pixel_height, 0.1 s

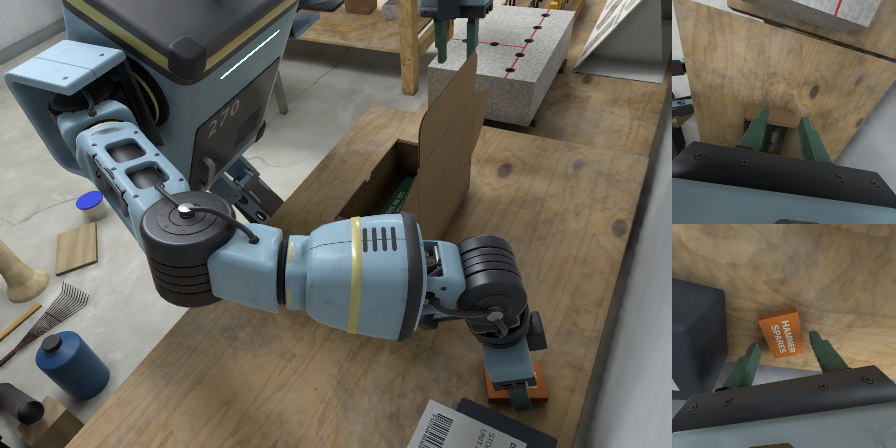R 150 625 326, 25 97 -1, 5 0 100, 69. L 157 443 847, 2 99 -12, 86 -7 -50, 43. Base. Camera 658, -10 70 71, 99 14 0

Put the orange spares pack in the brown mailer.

R513379019500500500499 L456055215 B500500500
